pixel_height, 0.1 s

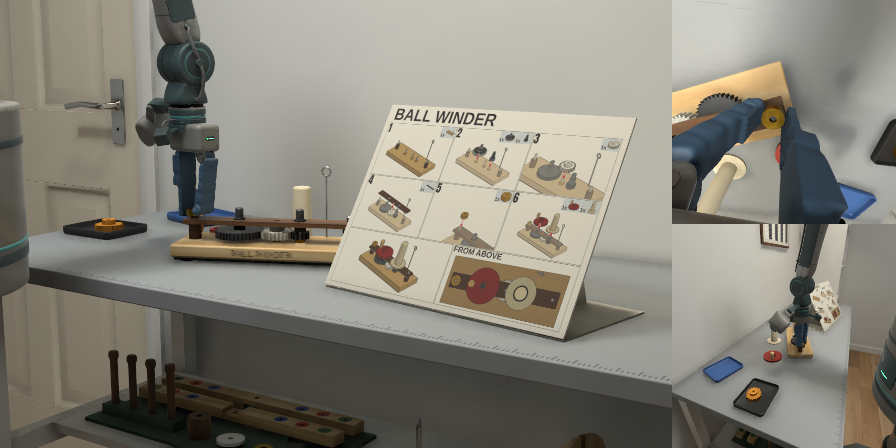R -254 287 1773, 0 100 0, -72 0 69, 26. Base. Camera 367, 0 18 98, 100 1 0

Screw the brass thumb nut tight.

R192208080501556499489 B500500500
